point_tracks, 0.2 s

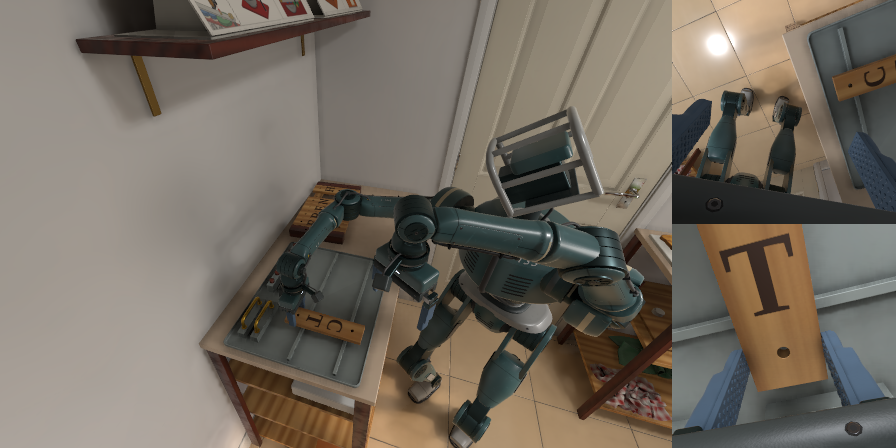R -120 277 940, 0 80 61, -32 58 -75, 58. L 126 158 608, 1 80 61, -61 -47 63, 110. Base. Camera 854, -1 -80 -60
0: (292.9, 286.5, 0.868)
1: (301.3, 302.7, 0.970)
2: (290.9, 322.8, 0.911)
10: (405.7, 258.3, 0.536)
11: (375.2, 282.4, 0.649)
12: (423.7, 324.0, 0.567)
base: (0.000, 0.000, 0.000)

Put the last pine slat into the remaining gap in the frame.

0: (296.1, 271.8, 0.875)
1: (304.7, 290.9, 0.972)
2: (293.4, 306.8, 0.923)
10: (405.8, 258.1, 0.536)
11: (375.3, 282.2, 0.650)
12: (423.8, 323.8, 0.567)
